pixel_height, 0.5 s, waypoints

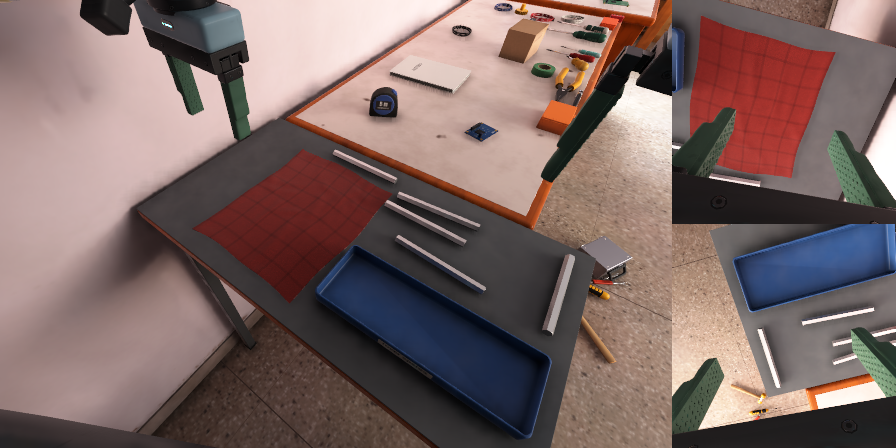R 227 164 161, -8 100 -2, -79 -5 62, 110. L -153 213 359, -3 100 -1, -81 -2 59, 80. Base. Head 8 50. Camera 441, 0 77 64, 100 0 0

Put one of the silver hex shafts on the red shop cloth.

R560213224496579511500 L193144183498571505481
